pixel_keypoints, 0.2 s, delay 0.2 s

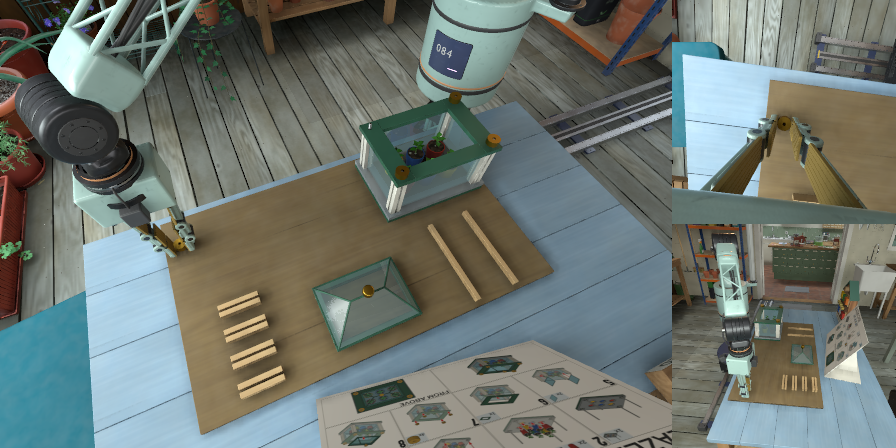R -332 39 721, 0 50 86, 92 -34 19, 26. Base. Camera 680, -1 -50 -86

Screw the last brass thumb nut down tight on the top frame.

R299434380325495401336489395 B500500500
